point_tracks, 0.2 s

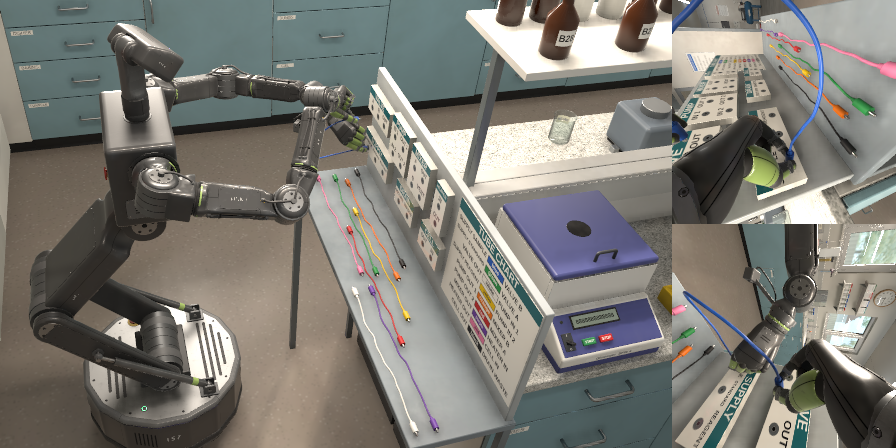R 49 -305 2058, 69 39 61, -28 -64 72, 2, tips 15 35 124, 16 58 125, 6 45 63, -10 43 56, -22 42 51. L 83 -238 2198, 72 38 59, -24 -65 72, 0, tips 18 -37 124, 17 -58 125, 7 -45 62, -10 -43 56, -22 -42 51. Base. Camera 1373, 7 -75 -66
0: (322.7, 96.0, 1.984)
1: (353.1, 118.7, 2.050)
2: (350.8, 114.6, 2.066)
3: (0.015, 0.035, 0.124)
4: (0.016, 0.058, 0.125)
5: (0.006, 0.045, 0.063)
6: (-0.010, 0.043, 0.056)
7: (-0.022, 0.042, 0.051)
10: (334.0, 127.3, 2.127)
11: (361.2, 143.4, 2.205)
12: (362.9, 147.2, 2.191)
13: (0.018, -0.037, 0.124)
14: (0.017, -0.058, 0.125)
15: (0.007, -0.045, 0.062)
16: (-0.010, -0.043, 0.056)
17: (-0.022, -0.042, 0.051)
base: (0.000, 0.000, 0.000)

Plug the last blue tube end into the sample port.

0: (323.0, 96.0, 1.985)
1: (353.3, 118.6, 2.052)
2: (351.2, 114.9, 2.066)
3: (0.016, 0.046, 0.120)
4: (0.018, 0.048, 0.121)
5: (0.006, 0.045, 0.062)
6: (-0.010, 0.042, 0.056)
7: (-0.022, 0.042, 0.050)
10: (335.8, 126.9, 2.131)
11: (363.0, 142.7, 2.209)
12: (364.8, 146.4, 2.195)
13: (0.019, -0.069, 0.107)
14: (0.022, -0.024, 0.106)
